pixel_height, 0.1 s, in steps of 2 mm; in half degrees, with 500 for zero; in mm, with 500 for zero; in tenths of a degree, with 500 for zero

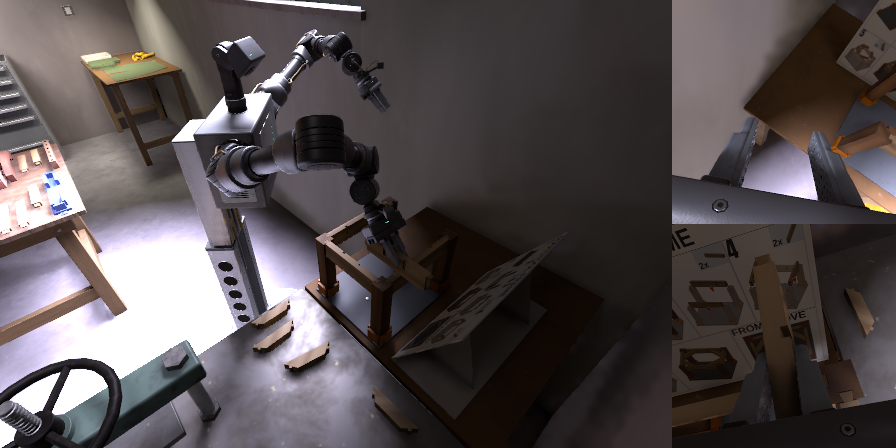R 148 651 648, 44 73 -53, -79 3 -62, 20. L 175 486 1337, 62 73 -29, -43 0 -90, 45. Base. Camera 1801, -3 63 78, 100 4 0

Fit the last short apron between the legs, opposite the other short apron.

R402242578500499501480 L383106658500500500500 B500500500
